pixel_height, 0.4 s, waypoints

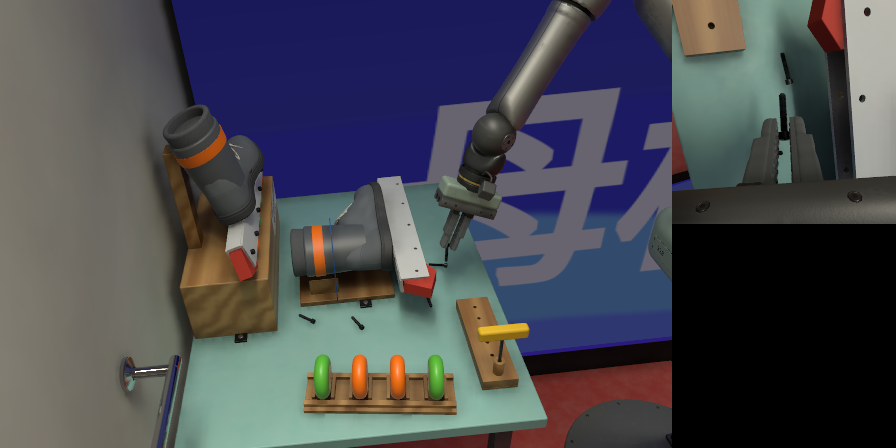R 167 726 924, -35 91 -20, -93 -36 -1, 9. Base. Camera 833, -4 58 81, 100 7 0

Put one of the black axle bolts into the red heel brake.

R443225157549478514491 B500500500
